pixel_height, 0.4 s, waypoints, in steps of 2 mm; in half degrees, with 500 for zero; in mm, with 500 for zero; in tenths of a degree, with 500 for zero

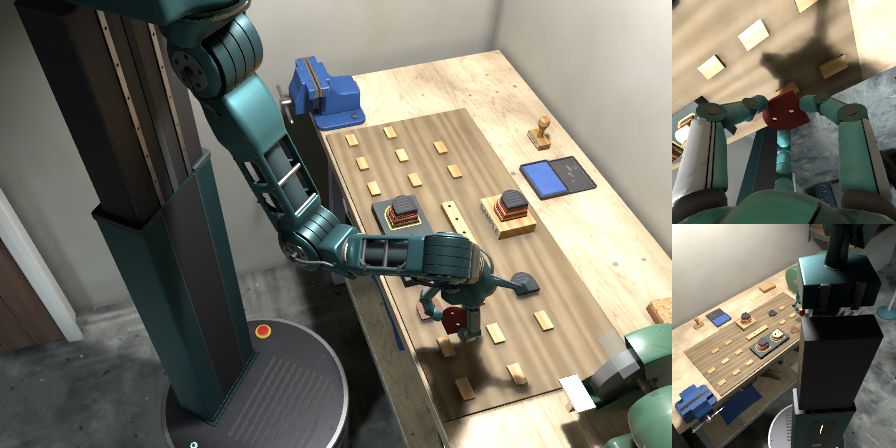R 199 917 587, 0 100 -1, -69 0 -72, 44, tips 0 -31 152, 25 15 151, -27 15 152. Base. Camera 1870, -1 75 66, 100 1 0

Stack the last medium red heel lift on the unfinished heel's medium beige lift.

R430252477501500500485t500526488i471483483m531480481 B500500500
